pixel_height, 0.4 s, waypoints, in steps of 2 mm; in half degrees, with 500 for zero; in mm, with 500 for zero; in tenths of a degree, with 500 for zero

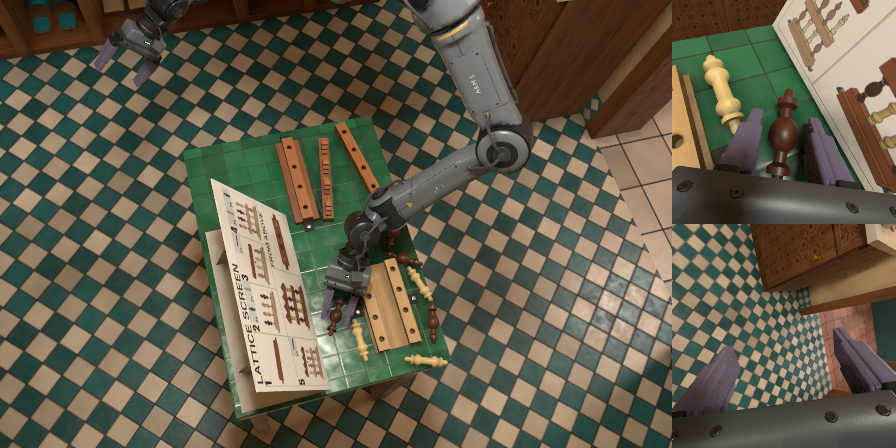R -409 1235 883, -60 64 -48, -66 -73 -15, 94. L 111 1336 334, -21 64 -74, -96 0 28, 42. Base. Camera 2156, 8 92 38, 100 -8 0

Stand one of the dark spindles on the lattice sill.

R119071461 L335315410500500500458 B500500500
